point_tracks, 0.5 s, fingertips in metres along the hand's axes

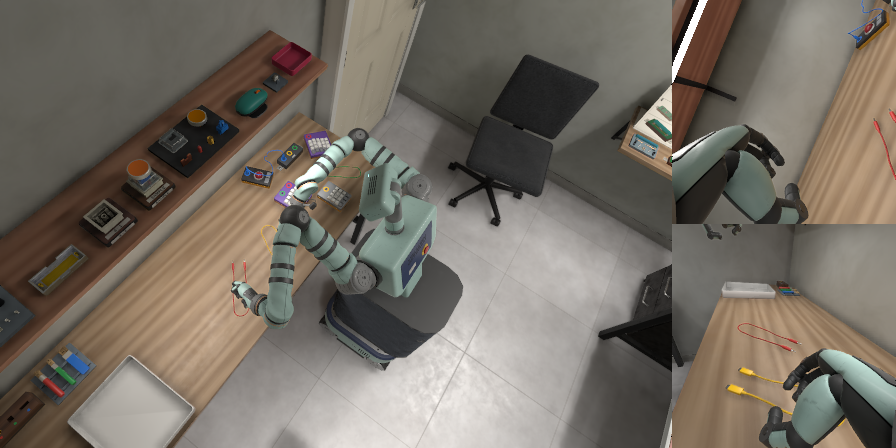R -176 38 1599, 13 87 47, -95 24 -18, 14, tips 15 21 90, 14 58 92, 5 37 63. L -309 232 1304, -55 37 75, 58 81 2, 14, tips 14 -21 90, 14 -58 91, 5 -36 62. Base. Camera 1533, 12 -46 -88
0: (283.8, 205.3, 1.542)
1: (293.9, 231.7, 1.602)
2: (285.4, 233.9, 1.596)
3 thumb: (0.015, 0.021, 0.090)
4 index: (0.014, 0.058, 0.092)
5 middle: (0.005, 0.037, 0.063)
10: (252.6, 286.4, 1.214)
11: (240.5, 300.5, 1.304)
12: (234.2, 291.7, 1.303)
13 thumb: (0.014, -0.021, 0.090)
14 index: (0.014, -0.058, 0.091)
15 middle: (0.005, -0.036, 0.062)
base: (0.000, 0.000, 0.000)

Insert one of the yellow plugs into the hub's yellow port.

0: (279.7, 222.0, 1.579)
1: (290.5, 248.9, 1.626)
2: (282.3, 251.4, 1.617)
4 index: (0.014, 0.057, 0.092)
10: (252.6, 286.4, 1.214)
11: (240.5, 300.4, 1.304)
12: (234.2, 291.7, 1.303)
